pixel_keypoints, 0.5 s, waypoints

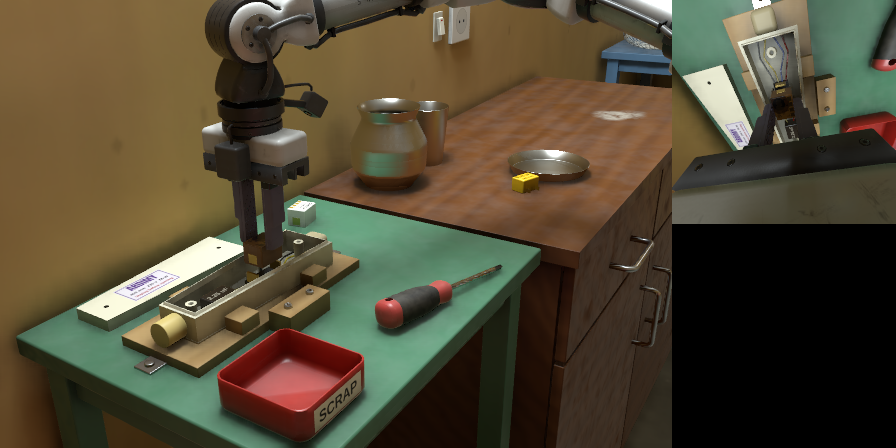R -84 11 812, 3 92 38, 82 20 -54, 27. Base. Camera 1179, -3 -92 -39

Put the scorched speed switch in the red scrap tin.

R419350443421510439434517454 B500500500
